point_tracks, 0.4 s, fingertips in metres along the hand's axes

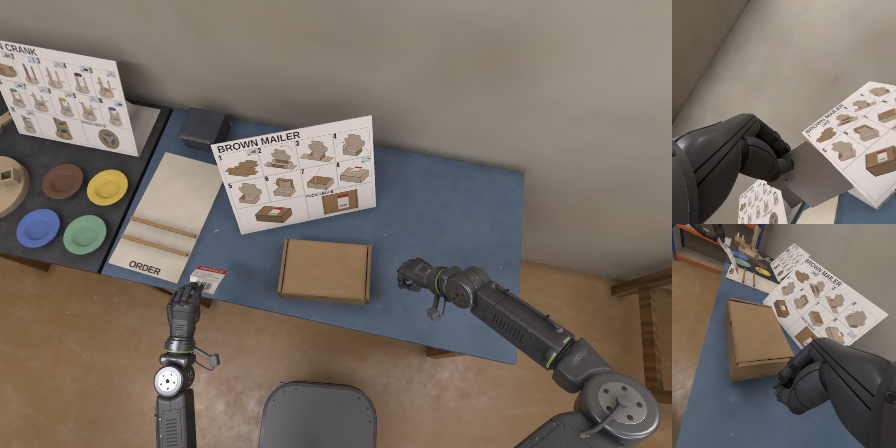R 165 150 947, -17 48 86, -66 -70 26, 0, tips 8 33 101, 17 39 104, 3 41 105, -10 42 102, -23 44 92. L -328 156 920, 7 -65 75, -5 75 66, 0, tips 11 -36 103, 18 -43 105, 4 -45 105, -10 -41 100, -23 -41 92. Base. Camera 1098, 1 -36 -93
0: (419.0, 265.2, 0.843)
1: (404.6, 286.9, 0.944)
2: (398.8, 280.9, 0.949)
3 thumb: (0.008, 0.033, 0.101)
4 index: (0.017, 0.039, 0.104)
5 middle: (0.003, 0.041, 0.105)
6 ring: (-0.010, 0.042, 0.102)
7 little: (-0.023, 0.044, 0.092)
10: (179.3, 331.2, 0.829)
11: (198.9, 290.6, 0.926)
12: (197.3, 285.2, 0.913)
13 thumb: (0.011, -0.036, 0.103)
14 index: (0.018, -0.043, 0.105)
15 middle: (0.004, -0.045, 0.105)
16 ring: (-0.010, -0.041, 0.100)
17 little: (-0.023, -0.041, 0.092)
base: (0.000, 0.000, 0.000)

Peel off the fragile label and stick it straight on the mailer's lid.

0: (418.8, 265.2, 0.843)
1: (404.4, 286.8, 0.944)
2: (398.6, 280.8, 0.949)
3 thumb: (0.009, 0.033, 0.101)
5 middle: (0.003, 0.040, 0.105)
10: (207.6, 327.9, 0.832)
11: (224.3, 287.8, 0.929)
12: (223.0, 282.4, 0.916)
13 thumb: (0.017, -0.055, 0.094)
14 index: (0.016, -0.028, 0.097)
15 middle: (0.004, -0.037, 0.100)
